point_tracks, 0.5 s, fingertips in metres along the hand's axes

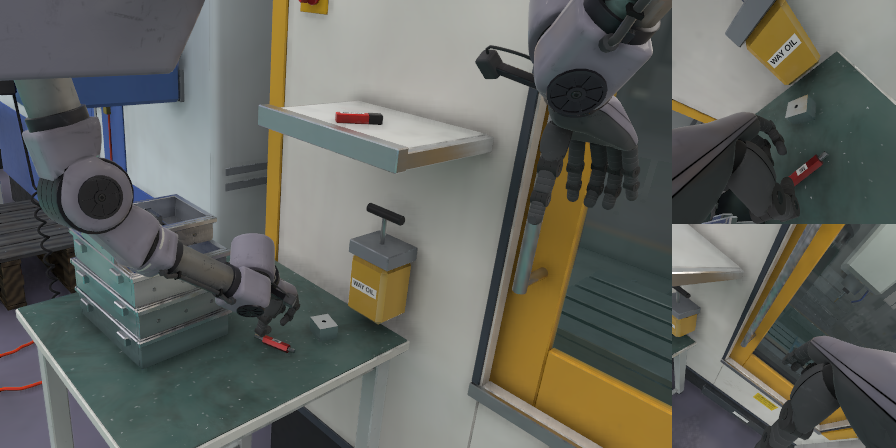R 255 -23 660, -8 93 37, 71 -21 67, 96, tips 15 -12 123, 26 105 124, 5 106 125, -16 106 122, -40 102 103. L -123 204 1138, -23 87 43, -46 29 -84, 17, tips 15 -24 108, 23 -69 110, 5 -43 74, -11 -40 66, -27 -38 59. Base. Camera 661, 8 -93 -37
0: (584.8, 96.0, 0.615)
1: (535.3, 212.7, 0.621)
2: (581.6, 193.4, 0.699)
3 thumb: (0.015, -0.012, 0.123)
4 index: (0.026, 0.105, 0.124)
5 middle: (0.005, 0.106, 0.125)
6 ring: (-0.016, 0.106, 0.122)
7 little: (-0.040, 0.102, 0.103)
10: (283.9, 276.2, 1.087)
11: (266.7, 331.7, 1.122)
12: (277.3, 323.3, 1.153)
13 thumb: (0.015, -0.024, 0.108)
14 index: (0.023, -0.069, 0.110)
15 middle: (0.005, -0.043, 0.074)
16 ring: (-0.011, -0.040, 0.066)
17 little: (-0.027, -0.038, 0.059)
base: (0.000, 0.000, 0.000)

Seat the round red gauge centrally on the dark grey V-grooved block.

0: (585.3, 95.2, 0.616)
1: (536.0, 211.6, 0.622)
2: (582.1, 192.5, 0.700)
10: (284.8, 275.2, 1.088)
11: (267.7, 330.5, 1.124)
12: (278.2, 322.2, 1.156)
14 index: (0.023, -0.068, 0.110)
16 ring: (-0.011, -0.040, 0.065)
base: (-0.003, 0.000, -0.005)
